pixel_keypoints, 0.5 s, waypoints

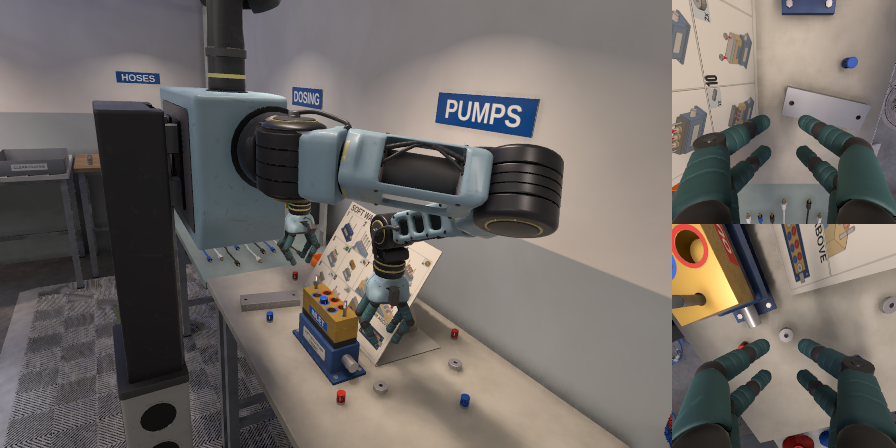R 94 220 835, -6 94 33, 99 0 17, 27, tips 19 -22 131, 19 22 131, -19 22 131, -19 -22 131. L -107 94 1170, -6 95 32, -88 11 -47, 27, tips 19 22 131, 19 -22 131, -19 -22 131, -19 21 131. Base. Camera 1410, 5 -94 -32

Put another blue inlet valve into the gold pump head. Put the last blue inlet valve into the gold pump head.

R641655453619734460643735451t500500500i500500500m500500500r500500500 L433543428422608432443604429t500500500i500500500m500500500r500500500 B500500500
